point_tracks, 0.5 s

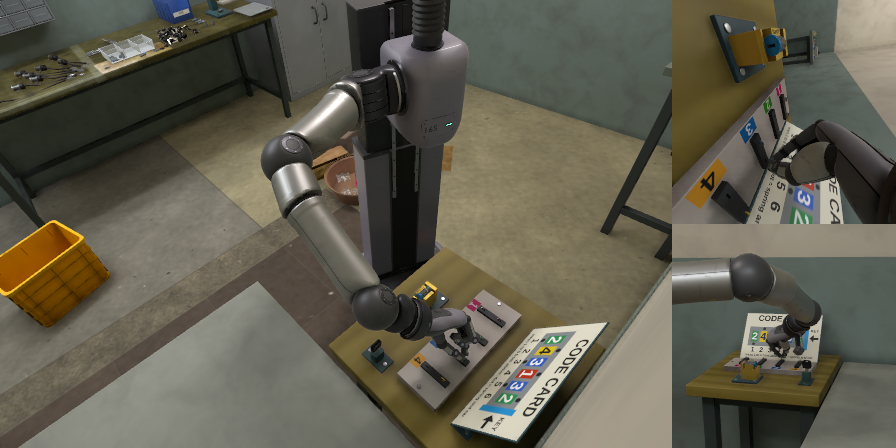R 216 221 683, 48 84 25, 80 -53 27, 0, tips 12 33 104, 14 44 104, 6 37 58, -8 35 51. Base. Camera 695, -11 -71 -70
0: (432.0, 295.8, 0.654)
1: (457.1, 355.4, 0.680)
2: (465.4, 348.2, 0.686)
3: (0.012, 0.033, 0.104)
4: (0.014, 0.044, 0.104)
5: (0.006, 0.037, 0.058)
6: (-0.008, 0.035, 0.051)
base: (0.000, 0.000, 0.000)

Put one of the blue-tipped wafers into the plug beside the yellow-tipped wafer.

0: (400.6, 274.3, 0.676)
1: (427.4, 331.8, 0.704)
2: (435.7, 324.8, 0.709)
3: (0.013, 0.036, 0.103)
4: (0.014, 0.042, 0.104)
